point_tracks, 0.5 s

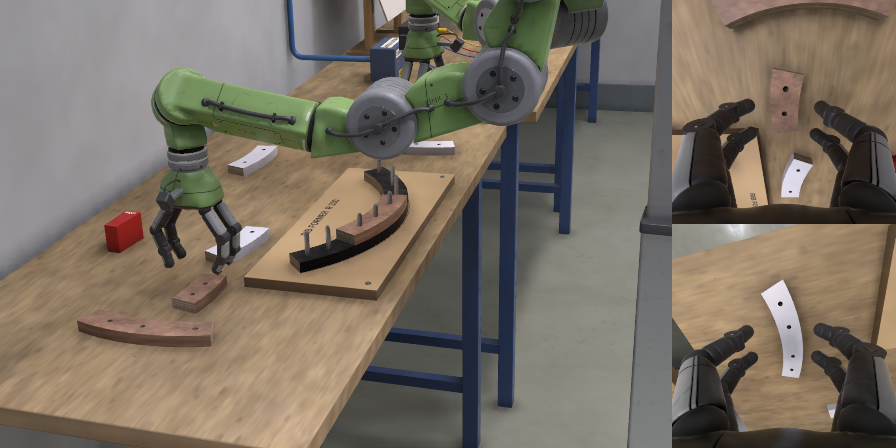R 186 -264 2229, 4 93 37, -49 34 -80, 66, tips 18 -41 147, 18 41 146, -18 41 146, -18 -41 147. L -212 52 1620, 5 93 37, -93 -10 35, 66, tips 19 41 146, 18 -41 147, -18 -41 146, -18 41 146. Base. Camera 710, -5 -93 -37
0: (422.1, 42.2, 2.184)
1: (431.3, 93.4, 2.263)
2: (414.2, 103.6, 2.194)
3: (0.018, -0.041, 0.147)
4: (0.018, 0.041, 0.146)
5: (-0.018, 0.041, 0.146)
6: (-0.018, -0.041, 0.147)
10: (189.7, 183.6, 1.575)
11: (173.1, 254.1, 1.635)
12: (222.2, 260.0, 1.605)
13: (0.019, 0.041, 0.146)
14: (0.018, -0.041, 0.147)
15: (-0.018, -0.041, 0.146)
16: (-0.018, 0.041, 0.146)
base: (0.000, 0.000, 0.000)

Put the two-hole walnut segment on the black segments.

0: (422.3, 41.9, 2.184)
1: (431.5, 93.1, 2.263)
2: (414.3, 103.4, 2.193)
4: (0.018, 0.042, 0.146)
10: (189.5, 199.1, 1.584)
11: (173.1, 268.6, 1.644)
12: (221.8, 274.8, 1.613)
13: (0.019, 0.040, 0.146)
16: (-0.018, 0.040, 0.146)
